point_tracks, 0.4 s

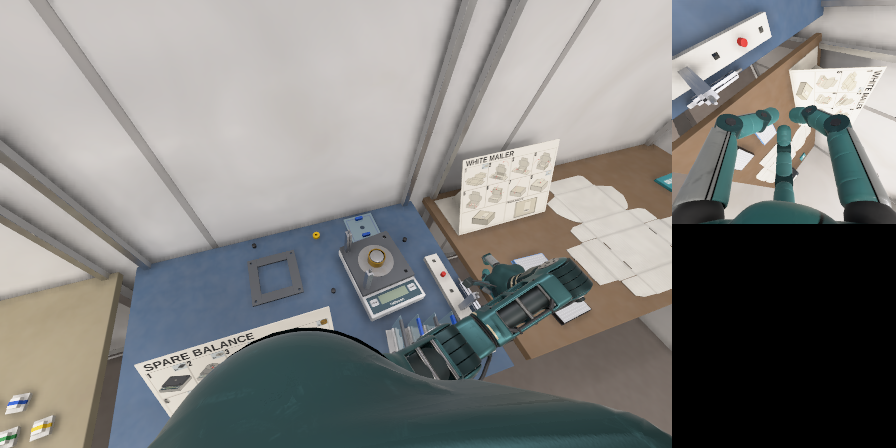R 429 122 725, 19 -17 97, 48 -84 -24, 15, tips 0 -16 153, 14 8 152, -13 8 153. Base. Camera 875, 0 -59 -81
0: (509.2, 284.1, 0.609)
1: (485.7, 272.0, 0.730)
2: (493.6, 261.8, 0.721)
3: (0.000, -0.016, 0.153)
4: (0.014, 0.008, 0.152)
5: (-0.013, 0.008, 0.153)
base: (0.000, 0.000, 0.000)

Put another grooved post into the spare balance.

0: (502.0, 283.1, 0.620)
1: (478.3, 275.4, 0.743)
2: (498.9, 266.1, 0.727)
3: (0.000, -0.027, 0.153)
4: (0.024, 0.014, 0.152)
5: (-0.024, 0.014, 0.153)
